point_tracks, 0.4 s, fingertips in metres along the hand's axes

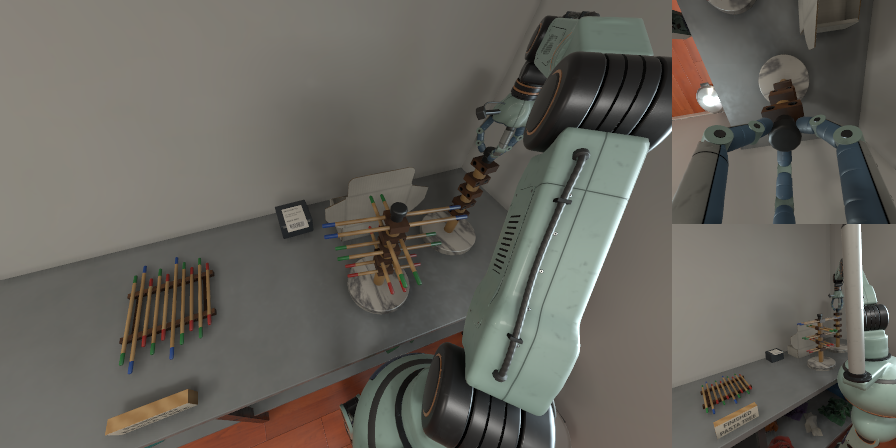R 427 -198 678, 0 63 77, 36 -72 59, 31, tips 0 -23 146, 21 12 146, -20 13 146. Base. Head -22 50. Camera 766, 0 -64 -77
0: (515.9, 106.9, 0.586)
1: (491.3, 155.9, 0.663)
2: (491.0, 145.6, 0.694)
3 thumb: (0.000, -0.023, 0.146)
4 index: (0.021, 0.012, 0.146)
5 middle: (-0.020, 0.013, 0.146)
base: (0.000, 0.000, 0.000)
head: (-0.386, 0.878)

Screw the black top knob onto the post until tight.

0: (516.6, 107.2, 0.585)
1: (486.3, 152.3, 0.673)
2: (496.7, 149.4, 0.682)
3 thumb: (0.000, -0.013, 0.142)
4 index: (0.007, 0.005, 0.140)
5 middle: (-0.007, 0.003, 0.139)
